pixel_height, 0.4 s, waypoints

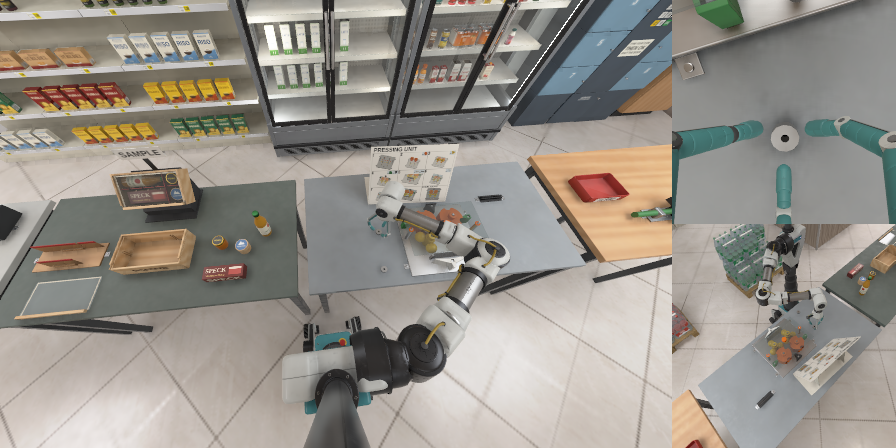R 211 978 510, 0 100 0, -64 0 -76, 46, tips 0 -30 199, 26 15 199, -25 15 200. Base. Camera 1014, 0 87 48, 100 0 0

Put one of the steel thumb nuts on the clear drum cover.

R378230016500500500485t500507500i494497500m508495500 B500500500
